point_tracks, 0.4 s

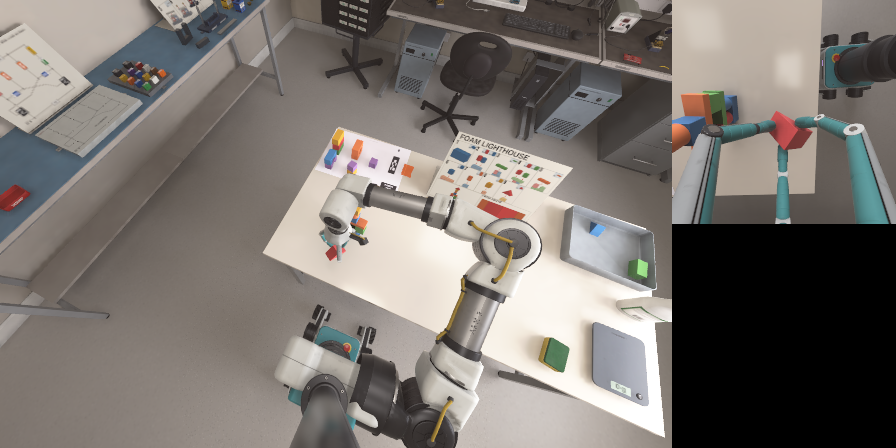R 7 88 854, 0 41 91, -83 51 -23, 33, tips 0 -20 199, 23 11 199, -21 10 199. Camera 987, 0 -42 -91
0: (337.0, 235.4, 0.745)
1: (343.0, 243.8, 0.860)
2: (330.6, 251.7, 0.848)
3: (0.000, -0.020, 0.199)
4: (0.023, 0.011, 0.199)
5: (-0.021, 0.010, 0.199)

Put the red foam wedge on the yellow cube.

0: (344.9, 214.4, 0.703)
1: (349.3, 229.1, 0.814)
2: (338.2, 231.5, 0.810)
4: (0.017, 0.010, 0.198)
5: (-0.016, 0.009, 0.198)
